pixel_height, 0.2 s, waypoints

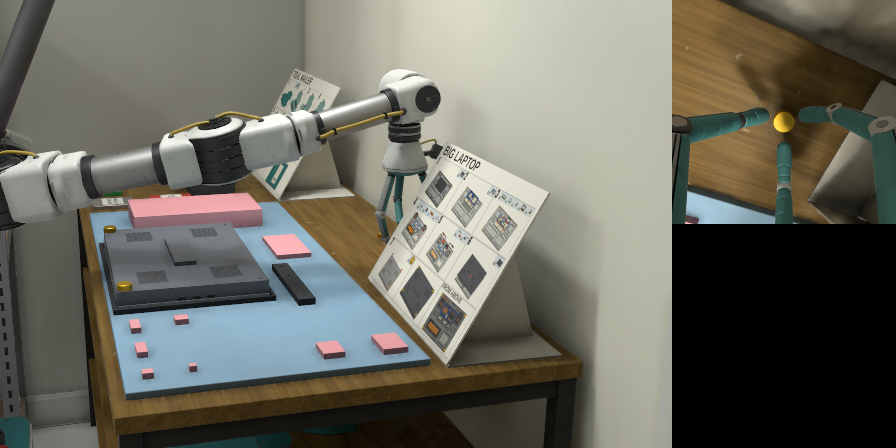R 136 518 1725, 4 100 0, 15 0 -99, 34, tips 0 -23 199, 20 12 200, -20 12 199. Base. Camera 553, 0 27 96, 100 -1 0

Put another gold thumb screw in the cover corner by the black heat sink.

R404252021500500500495t500503500i496498500m503498500 B500500500
